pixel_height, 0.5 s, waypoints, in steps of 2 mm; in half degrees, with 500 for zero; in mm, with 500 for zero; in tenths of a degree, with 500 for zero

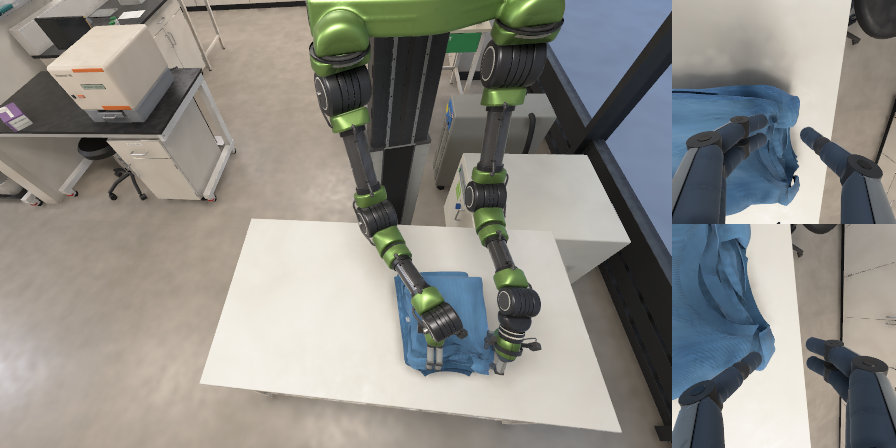R 209 983 176, 1 90 -43, -13 -43 -89, 48, tips 0 -33 145, 12 32 147, -12 32 146. L 391 998 175, -1 100 -9, -21 -9 -97, 36, tips 0 27 145, 12 -26 146, -12 -26 146. Base. Camera 1960, -6 83 56, 100 8 0

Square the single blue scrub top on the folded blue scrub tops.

R429348488499500500489t500506500i500495500m500495500 L490347481500500500500t500500501i500500500m500500500 B500500500
